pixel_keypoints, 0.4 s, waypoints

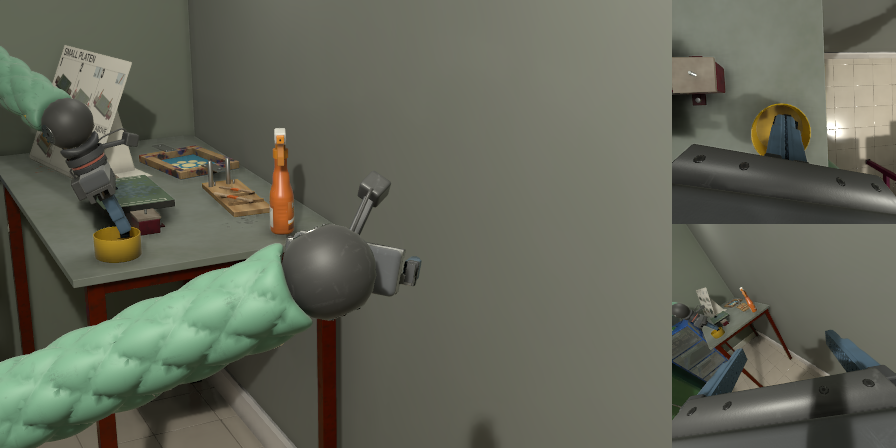R 27 36 1155, 16 -4 99, 97 18 -15, 110. L -385 2 1859, 39 85 36, 19 30 -93, 1. Base. Camera 639, -1 -95 -31

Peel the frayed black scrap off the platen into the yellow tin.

R507560500468531500580563500 L258433504289521505289517503 B500500499
